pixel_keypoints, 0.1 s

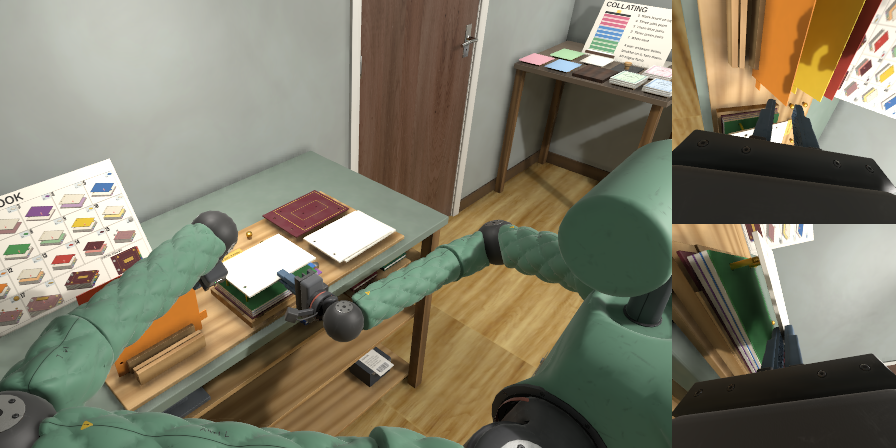R -126 126 1304, -68 -40 61, -1 -83 -56, 4. L -303 115 1166, -38 46 80, -58 -79 18, 24. Base. Camera 1733, -1 -83 -56

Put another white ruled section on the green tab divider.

R480614500447581499446573502 L337531503329567501340590496 B500500500
